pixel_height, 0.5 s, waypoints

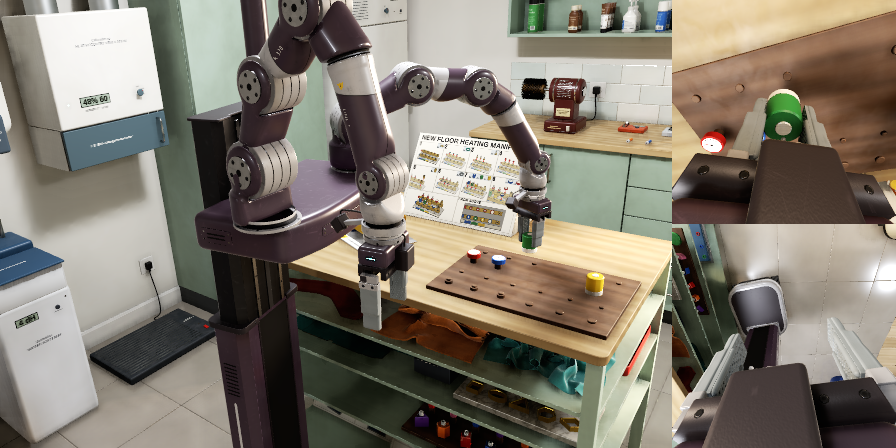R 54 490 855, 0 100 0, -48 0 -88, 94. L 494 666 1485, 2 100 0, 45 0 -89, 39. Base. Camera 759, -2 37 93, 100 6 0

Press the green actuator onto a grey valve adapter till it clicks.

R385305269500500500500 L468206155500462501490 B500500500
